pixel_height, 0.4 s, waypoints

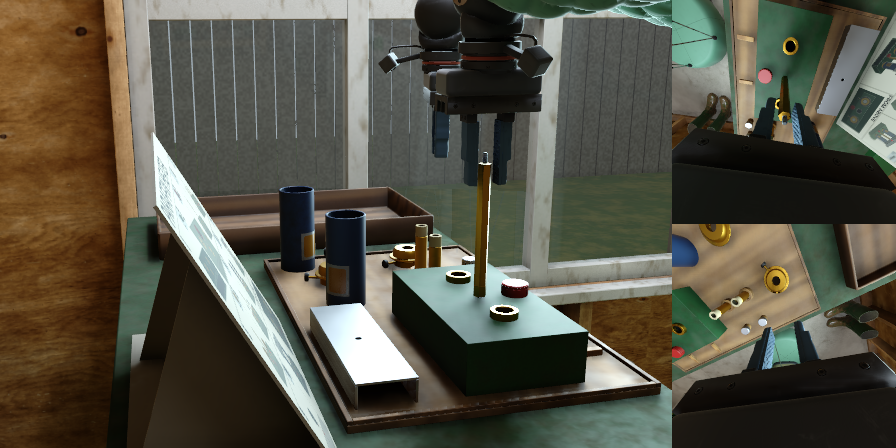R 164 187 1232, 0 100 0, 2 0 100, 29. L 173 167 895, 1 100 0, -98 1 -18, 24. Camera 388, 0 24 97, 100 1 0

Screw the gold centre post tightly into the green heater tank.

R439147201500500500500 L483173221500398500500
